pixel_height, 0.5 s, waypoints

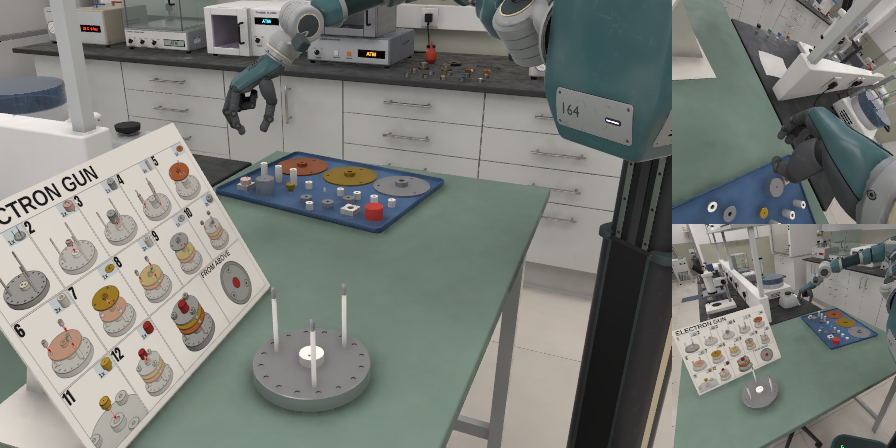R -166 341 1234, 0 100 -1, -98 0 -22, 29, tips 16 28 123, 23 71 125, 6 71 124, -10 40 65, -21 39 59. Base. Camera 523, 0 41 91, 100 1 0

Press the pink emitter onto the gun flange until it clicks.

R241126156501466501508t499493502i501502501m500501502r500500500l500500501 B500500500
